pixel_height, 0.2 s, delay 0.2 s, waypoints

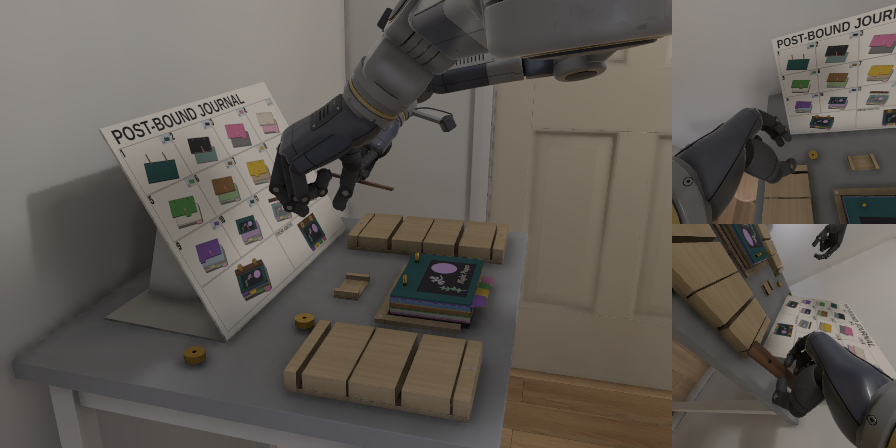R 29 339 1155, -48 88 -1, -30 -17 -94, 8, tips 17 30 107, 18 63 107, 6 44 68, -10 41 60, -22 40 55. L -24 223 692, 2 94 34, 100 -2 0, 26, tips 15 -26 124, 24 -67 125, 7 -67 126, -10 -41 66, -22 -39 60. Base. Camera 414, -1 34 94, 100 3 0

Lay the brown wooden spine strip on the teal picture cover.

R358180078500500500497t501502499i500497498m500500500r500500500l500500500 L324198193500500500501t500500500i500500500r500500500l500501499 B442500498
